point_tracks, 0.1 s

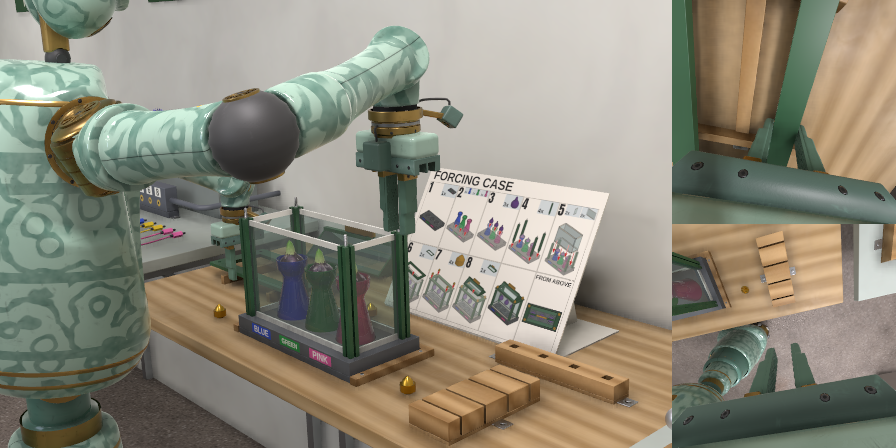R 83 -1 1144, 5 97 24, 63 15 -76, 20. L -215 109 1952, 4 97 24, -78 18 -60, 29. Base. Camera 600, -5 -97 -24
0: (394.9, 131.8, 1.115)
1: (387.7, 220.0, 1.159)
2: (408.8, 224.7, 1.129)
10: (235.6, 219.8, 1.923)
11: (230.0, 274.0, 1.937)
12: (248.5, 269.2, 1.967)
base: (0.000, 0.000, 0.000)

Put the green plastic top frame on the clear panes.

0: (394.7, 131.8, 1.115)
1: (387.5, 220.0, 1.159)
2: (408.7, 224.7, 1.128)
10: (234.4, 213.4, 1.918)
11: (234.7, 266.3, 1.941)
12: (242.2, 264.4, 1.953)
base: (0.000, 0.000, -0.001)
